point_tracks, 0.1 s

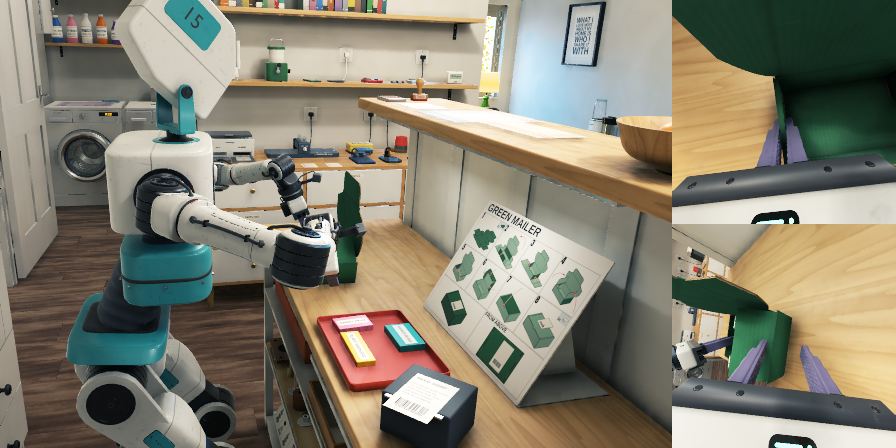R -10 114 1461, 10 41 91, 11 90 -42, 61. L -64 65 1718, 35 87 35, 19 30 -93, 9. Base. Camera 1400, 3 -96 -29
0: (325.8, 251.1, 1.352)
1: (329.6, 253.4, 1.478)
2: (332.9, 283.6, 1.444)
10: (298.4, 209.6, 1.676)
11: (314.1, 246.7, 1.705)
12: (312.6, 243.4, 1.732)
base: (0.000, 0.000, 0.000)

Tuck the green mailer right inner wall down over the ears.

0: (318.5, 237.9, 1.378)
1: (327.1, 244.6, 1.502)
2: (330.9, 273.0, 1.461)
10: (298.4, 210.2, 1.677)
11: (313.9, 246.8, 1.710)
12: (312.8, 244.4, 1.729)
